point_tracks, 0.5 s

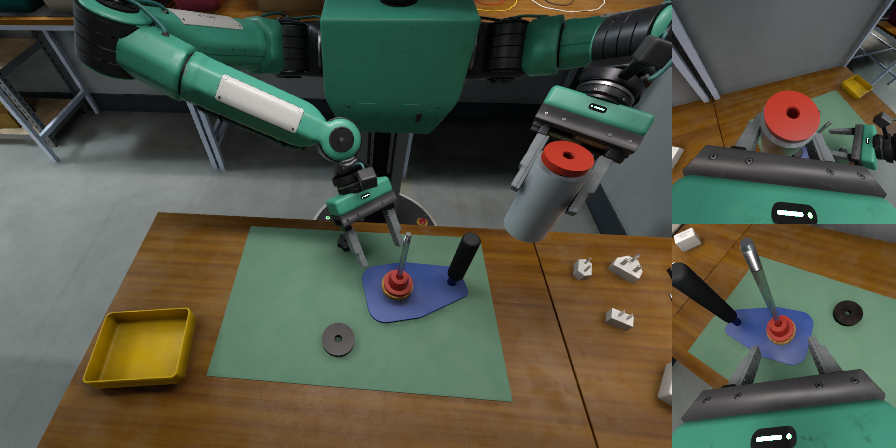R 80 47 647, 37 90 23, -85 43 -31, 70. L 262 -39 443, -49 87 6, -79 -47 39, 58. Base. Camera 621, -3 -62 -79
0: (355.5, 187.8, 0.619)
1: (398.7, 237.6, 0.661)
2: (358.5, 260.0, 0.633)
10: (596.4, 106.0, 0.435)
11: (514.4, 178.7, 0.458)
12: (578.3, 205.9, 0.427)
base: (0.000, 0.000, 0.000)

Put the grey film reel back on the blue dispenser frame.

0: (356.4, 175.9, 0.610)
1: (388.0, 231.2, 0.667)
2: (342.2, 243.7, 0.652)
10: (509.3, 103.9, 0.440)
11: (434.5, 176.9, 0.461)
12: (487.3, 201.5, 0.433)
